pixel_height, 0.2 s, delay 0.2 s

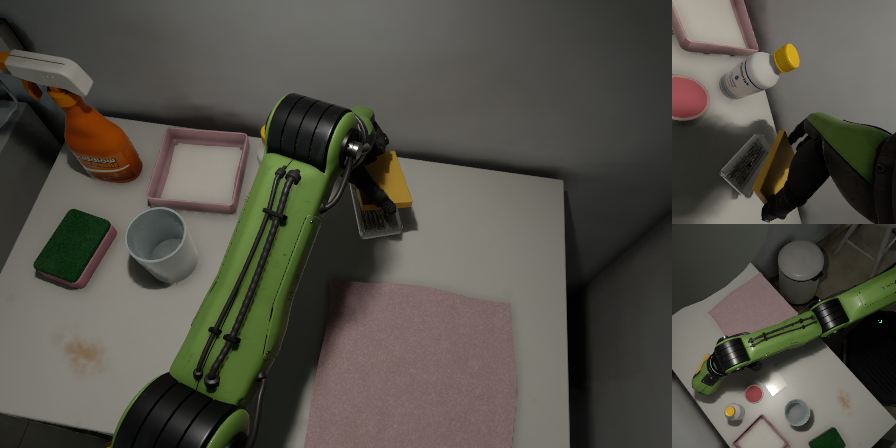R 51 593 374, 54 84 -9, -17 21 96, 62, tips 14 -6 124, 15 97 125, 7 45 63, -10 43 56. Camera 677, 0 89 45, 100 1 0

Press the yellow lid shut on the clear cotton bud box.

R377175080500500500485t502529502i501473502m500500500r500499500
